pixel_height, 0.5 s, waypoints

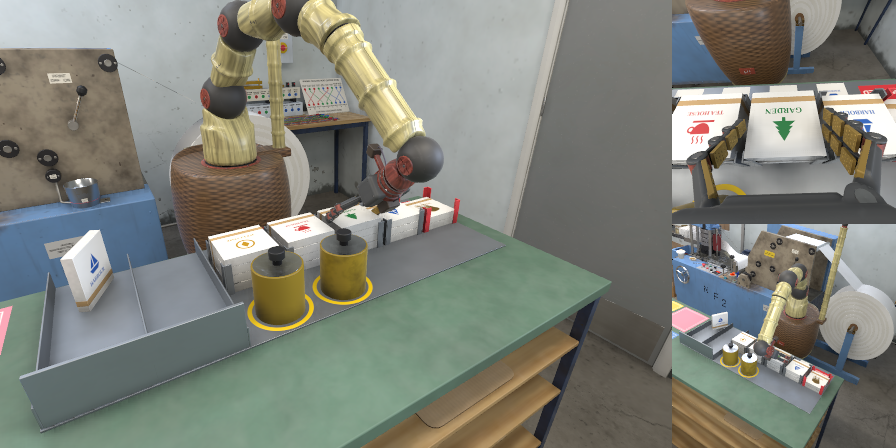R 40 365 824, -40 66 64, 85 0 53, 118. Base. Camera 456, 0 43 90, 100 -1 0

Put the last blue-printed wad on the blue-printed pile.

R347197131496503503514 B500500500
